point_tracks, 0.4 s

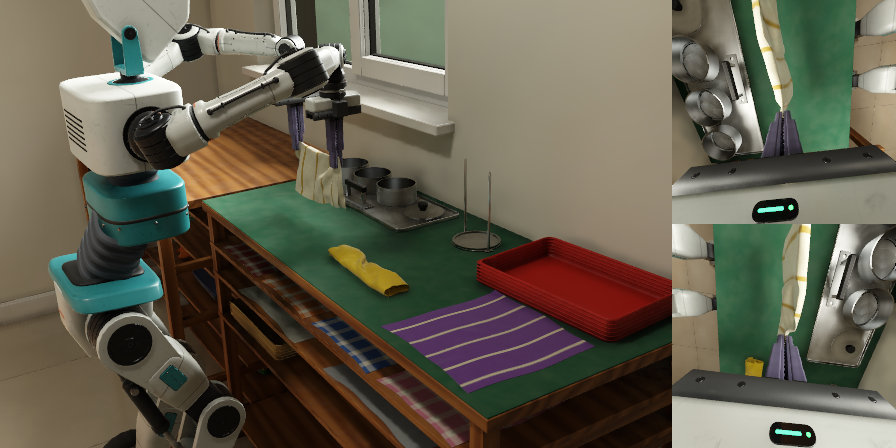R 1 -152 1893, 5 93 36, 87 -21 44, 2. L -103 -214 2072, 6 93 36, -87 22 -44, 2. Base. Camera 702, -5 -93 -35
0: (332.7, 113.7, 1.850)
1: (331.3, 162.4, 1.888)
2: (339.1, 160.7, 1.898)
10: (293.5, 100.0, 2.029)
11: (293.2, 144.7, 2.067)
12: (300.5, 143.2, 2.077)
base: (0.000, 0.000, 0.000)

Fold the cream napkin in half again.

0: (341.1, 125.2, 1.870)
1: (342.6, 172.7, 1.911)
2: (349.5, 170.7, 1.919)
10: (300.9, 110.5, 2.051)
11: (302.9, 154.1, 2.093)
12: (309.5, 152.4, 2.101)
